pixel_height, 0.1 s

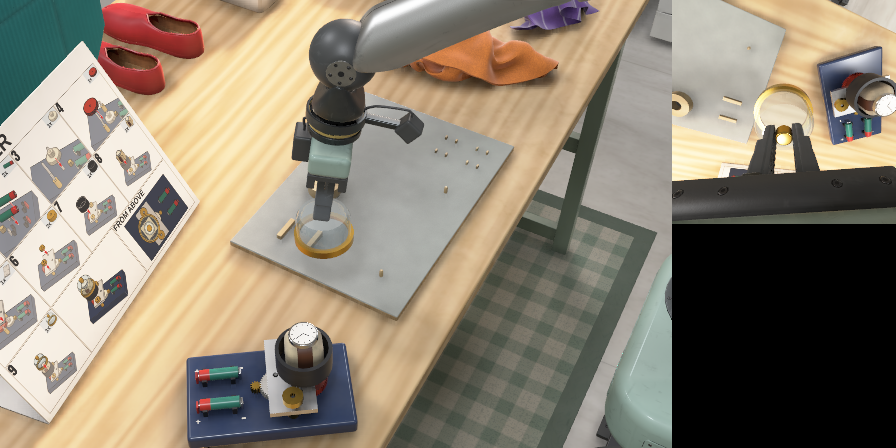R -14 828 821, -11 99 -3, -7 -4 -100, 17. Base. Camera 1027, 0 73 69, 100 0 0

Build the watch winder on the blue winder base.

R314233210501491502484
